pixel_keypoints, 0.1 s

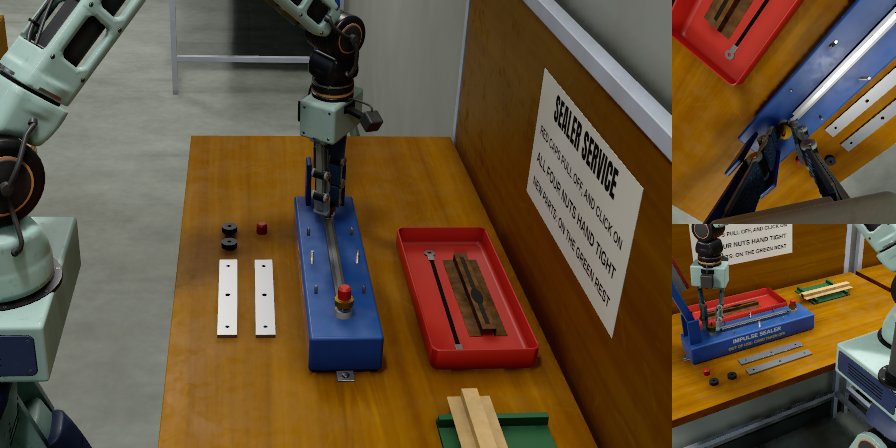R -13 -41 1578, -4 85 53, -47 45 -76, 25. Base. Camera 806, 4 -88 -47

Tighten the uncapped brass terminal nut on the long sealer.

R494360500494456494488464506 B500500500
